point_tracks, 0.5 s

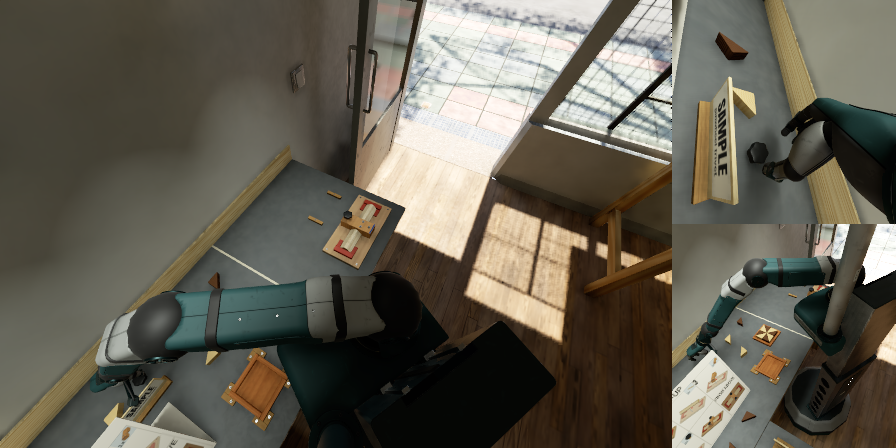R -604 444 770, -3 42 91, -96 24 -15, 33, tips 15 13 124, 15 80 126, 6 44 75. Base. Head -31 58. Camera 958, 0 -54 -84
0: (93.8, 381.3, 0.661)
1: (136.2, 373.6, 0.774)
2: (116.4, 379.6, 0.766)
3: (0.015, 0.013, 0.124)
4: (0.015, 0.080, 0.126)
5: (0.006, 0.044, 0.075)
base: (0.000, 0.000, 0.000)
head: (-0.543, 1.006)

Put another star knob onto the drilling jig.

0: (101.6, 382.2, 0.681)
1: (141.0, 375.4, 0.793)
2: (123.8, 380.4, 0.786)
3: (0.015, 0.018, 0.124)
4: (0.015, 0.074, 0.126)
5: (0.006, 0.044, 0.074)
